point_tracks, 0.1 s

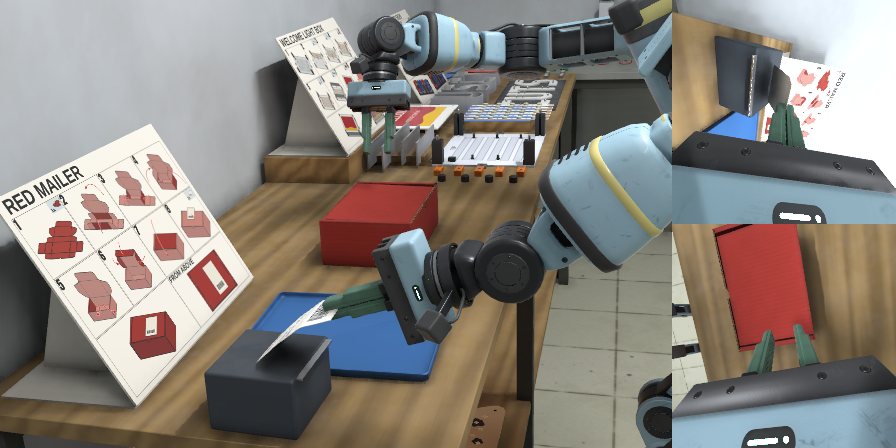R 77 -143 1649, -4 99 -11, -96 0 27, 28. L 1 93 996, -87 26 42, -37 -91 -19, 0. Base. Camera 541, -6 -95 -31
0: (378.4, 83.1, 1.662)
1: (389.2, 145.9, 1.642)
2: (363.8, 146.4, 1.655)
10: (433.8, 280.4, 0.946)
11: (332.4, 297.6, 0.994)
12: (339.0, 313.7, 0.997)
base: (0.000, 0.000, 0.000)

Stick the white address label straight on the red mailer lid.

0: (378.7, 83.1, 1.662)
1: (389.4, 145.9, 1.642)
2: (364.0, 146.4, 1.655)
10: (439.0, 241.7, 0.969)
11: (337.8, 253.4, 1.015)
12: (343.1, 269.4, 1.019)
